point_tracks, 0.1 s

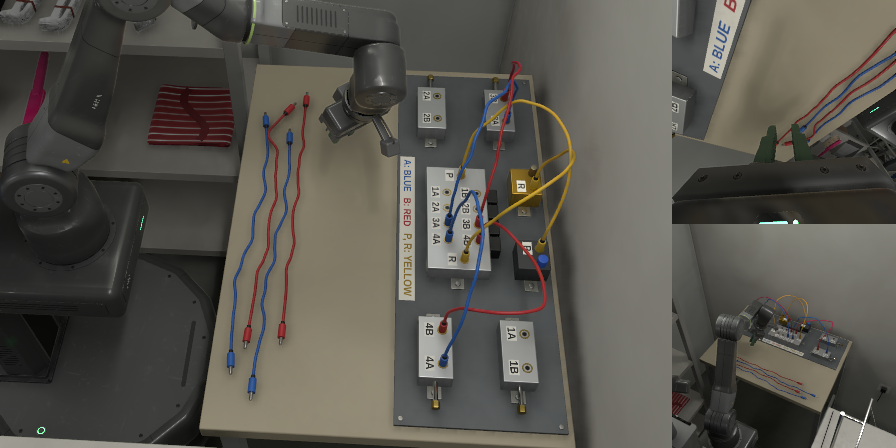R 10 -158 1397, -24 25 94, -82 47 -34, 21. Base. Camera 1948, 0 -57 -82
0: (360.0, 104.0, 1.284)
1: (350.6, 125.9, 1.403)
2: (331.5, 136.1, 1.390)
base: (0.000, 0.000, 0.000)

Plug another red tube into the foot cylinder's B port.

0: (349.8, 103.5, 1.296)
1: (343.3, 119.1, 1.417)
2: (322.6, 127.1, 1.406)
